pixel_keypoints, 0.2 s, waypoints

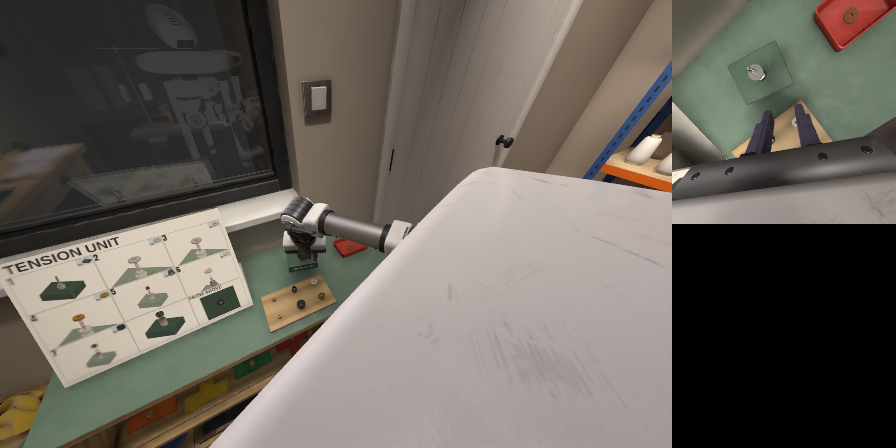R -84 102 689, -1 55 84, 100 -2 3, 30. Base. Camera 610, 0 -78 -62

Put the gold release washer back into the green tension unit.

R474545474470570479486570476 B500500500
